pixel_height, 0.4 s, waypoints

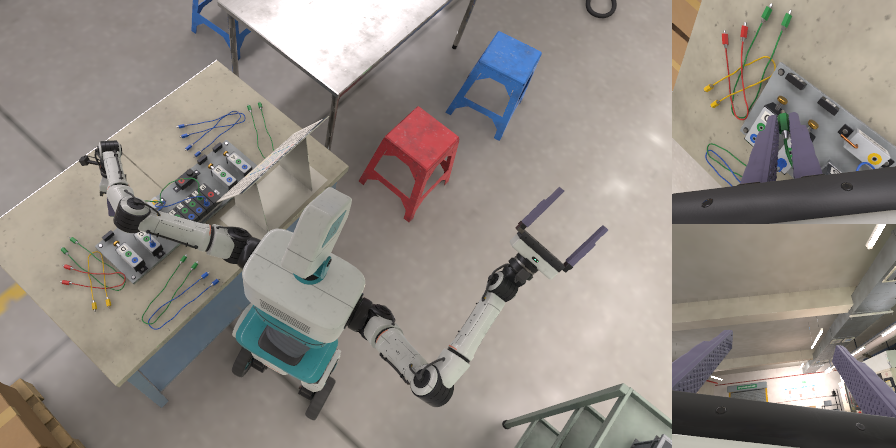R 701 1134 609, 57 -63 53, 78 23 -57, 128. L -585 1813 889, -13 93 -36, -3 36 93, 14. Base. Camera 1995, 9 90 43, 99 -10 0

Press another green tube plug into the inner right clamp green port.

R579211861 L131223161511500448486 B500500500
